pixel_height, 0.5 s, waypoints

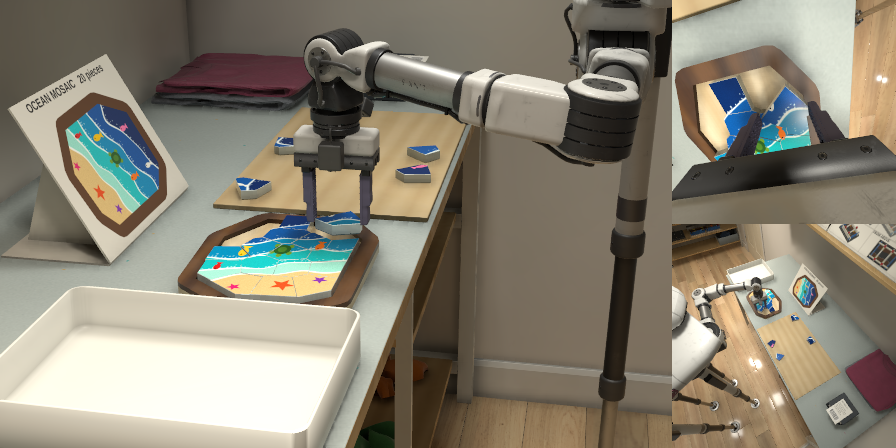R -6 566 1461, 0 100 -1, 97 -1 -22, 65. Base. Camera 626, -1 37 93, 100 2 0

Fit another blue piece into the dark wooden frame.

R337214056500500500494 B500500500
